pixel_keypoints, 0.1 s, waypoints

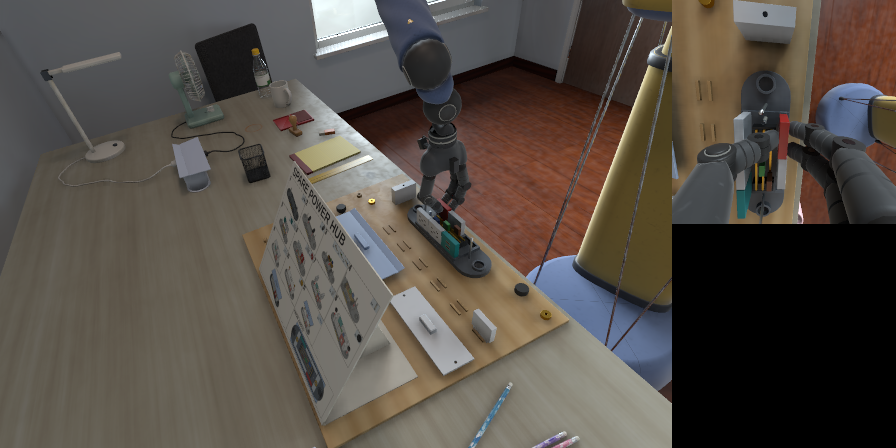R 269 -52 975, 20 73 66, 90 -41 18, 6, tips 0 -16 176, 15 13 178, -15 13 178. Camera 707, -13 -75 -65

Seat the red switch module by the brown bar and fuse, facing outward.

R605410502603472502609468501t500515493i500488495m500488495
